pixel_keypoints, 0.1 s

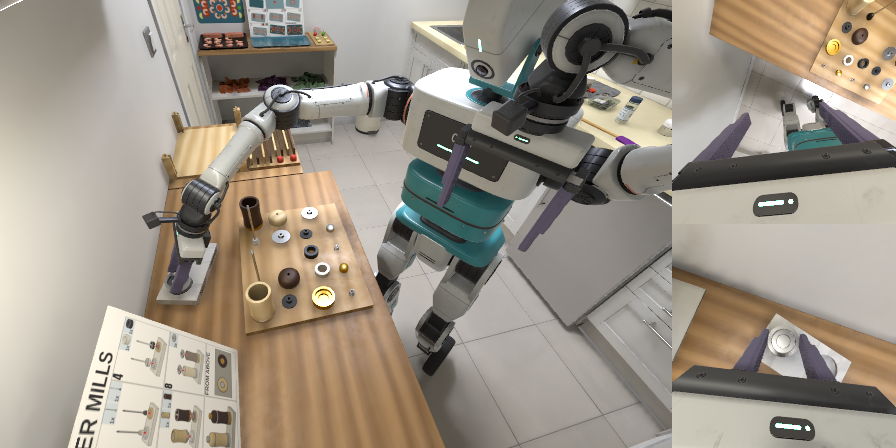R -405 135 776, -46 74 48, -43 -66 61, 56. L 237 -9 495, -4 70 71, -73 -51 46, 128. Base. Camera 719, 4 -70 -71

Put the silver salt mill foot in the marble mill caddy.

R357530519341594509339565500 L679394500 B500500500
